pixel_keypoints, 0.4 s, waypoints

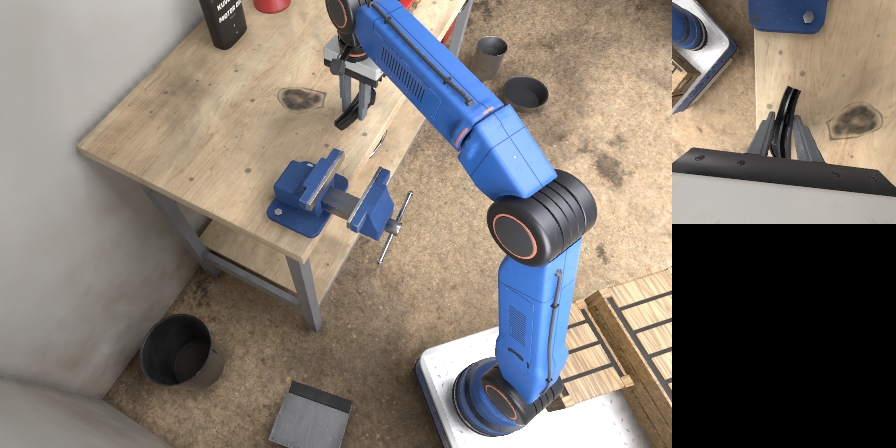R 44 -269 1014, 3 47 88, -83 -48 28, 33. Camera 825, -3 -47 -88

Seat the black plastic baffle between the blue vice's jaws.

R512262307521340330502328328
